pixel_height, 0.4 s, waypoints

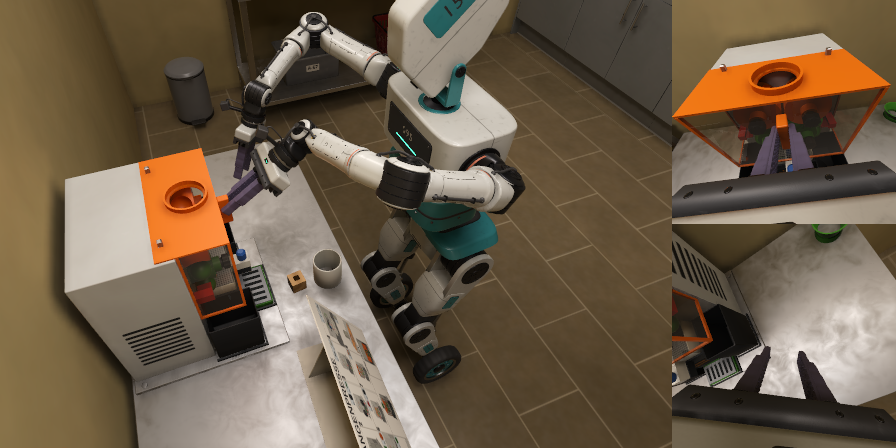R -293 971 1076, -29 94 -18, 23 25 94, 50. L -261 803 765, -77 57 -29, -36 0 93, 18. Base. Camera 1190, 0 75 66, 100 0 0

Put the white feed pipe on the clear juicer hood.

R241169219 L227204389500500500514 B500500500
